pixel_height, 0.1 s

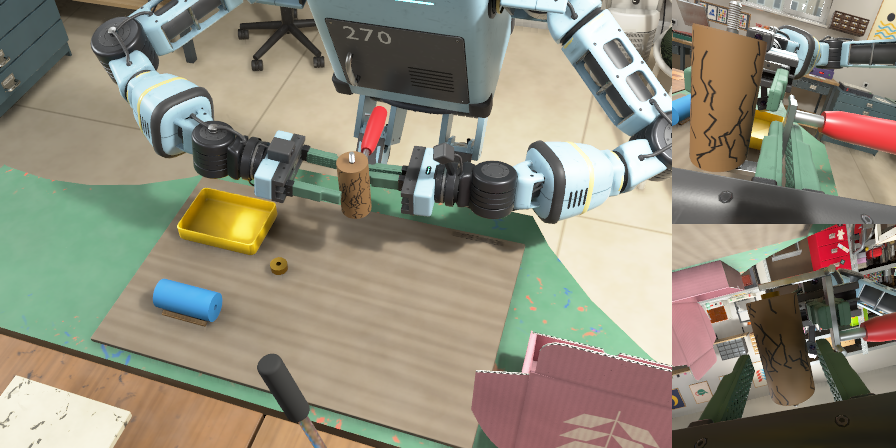R -48 809 874, 95 13 -27, 28 -1 96, 61. L -11 837 918, -97 0 26, 26 -2 97, 5. Base. Camera 991, -5 72 69, 100 7 0

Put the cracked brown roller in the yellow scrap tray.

R348181180500500500500 L362172155500500500495 B500500500
